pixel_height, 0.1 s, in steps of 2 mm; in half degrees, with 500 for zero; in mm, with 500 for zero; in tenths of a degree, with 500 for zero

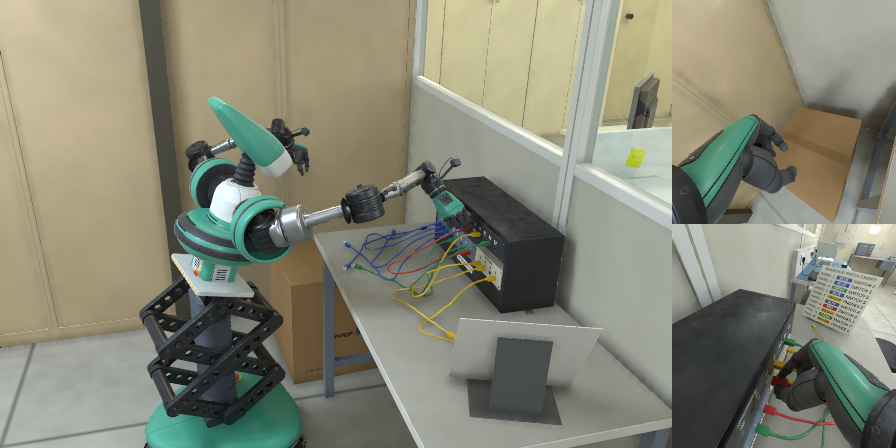R 415 821 1804, 51 86 9, 24 -5 -97, 1, tips 14 36 124, 16 60 125, 6 45 62, -10 43 56, -22 42 50. L -122 814 2322, 21 98 -8, -36 0 -93, 14, tips 15 -27 124, 15 -68 126, 6 -43 74, -10 -40 66, -21 -39 59. Base. Camera 1776, 0 41 91, 100 0 0

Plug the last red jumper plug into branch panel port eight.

R467226478500500500499t503523490i504476489m500500500r500500500l500500500 L303170481500500500501t500500500i500500500m500500500r500500500l500500500 B500500500
